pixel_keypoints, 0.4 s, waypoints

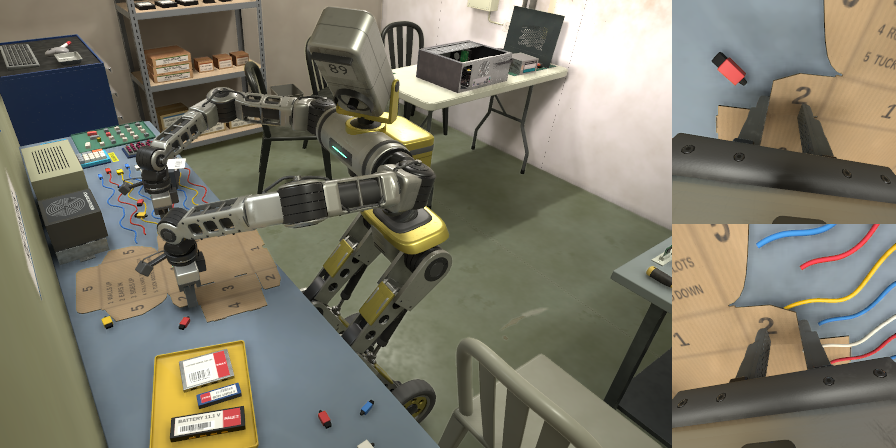R -473 12 1386, 2 87 49, -40 -44 80, 35. L -341 167 1158, -5 78 62, -42 -58 70, 35. Base. Camera 815, 1 -83 -56

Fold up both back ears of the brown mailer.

R322436471332502473329492469 L343520499348567498352588503 B500500500
